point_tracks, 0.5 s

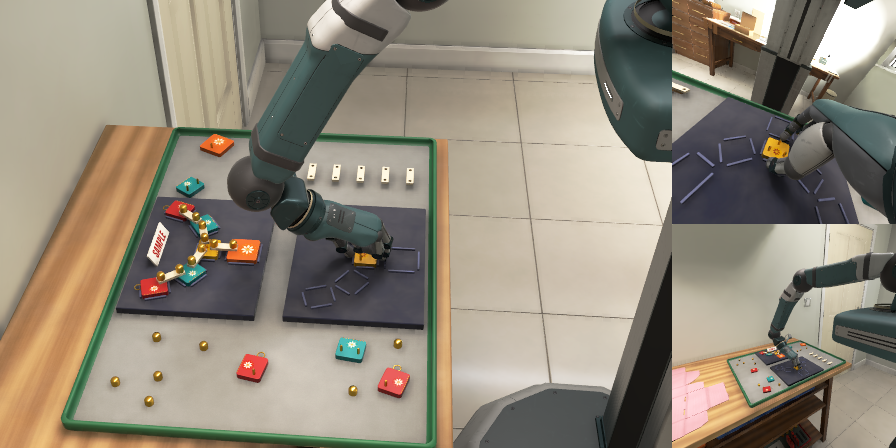R 43 43 1333, 18 49 85, 96 8 -26, 20, tips 15 24 124, 15 73 125, 7 44 67. Base. Camera 945, -1 -75 -66
0: (350.1, 211.7, 1.231)
1: (350.8, 250.1, 1.338)
2: (376.5, 252.5, 1.328)
3: (0.015, 0.024, 0.124)
4: (0.015, 0.073, 0.125)
5: (0.007, 0.044, 0.067)
base: (0.000, 0.000, 0.000)

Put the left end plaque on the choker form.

0: (353.7, 198.4, 1.219)
1: (346.0, 238.6, 1.326)
2: (373.9, 243.2, 1.317)
3: (0.014, 0.021, 0.124)
5: (0.007, 0.044, 0.071)
